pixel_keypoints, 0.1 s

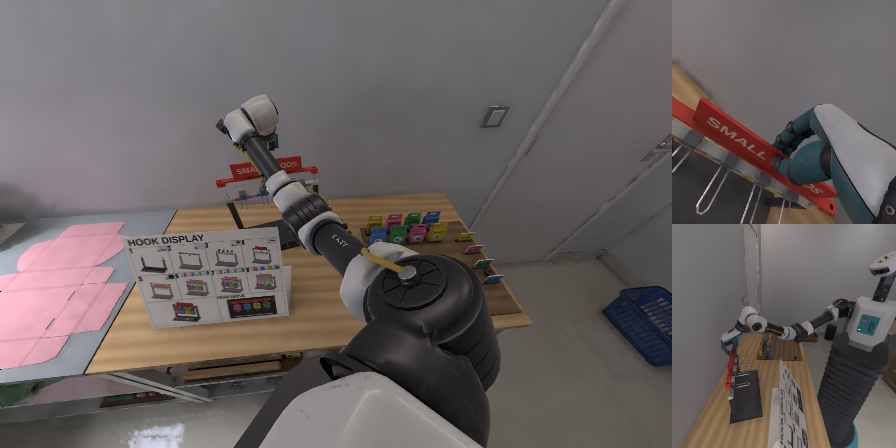R -240 -217 773, -1 67 74, -34 -70 63, 0, tips 15 38 124, 24 53 125, 7 53 126, -10 43 56, -22 42 51. Base. Head -56 46. Camera 732, 0 -69 -72

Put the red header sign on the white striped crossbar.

R422357507431410507431405507t501515494i498493497m499491496r500499501l501499501 E500500
